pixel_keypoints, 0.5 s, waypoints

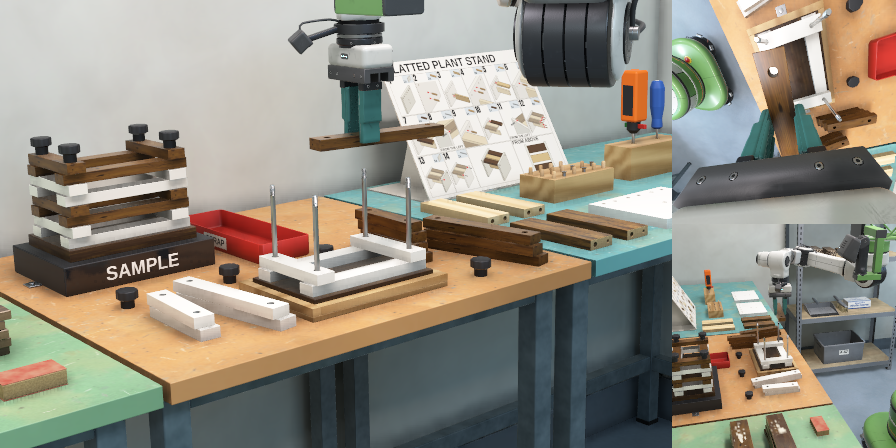R 36 -128 1568, 3 97 23, -52 -18 83, 29. Base. Camera 1280, -3 -97 -23

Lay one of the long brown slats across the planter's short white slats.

R508291487514421496505419480 B500500500
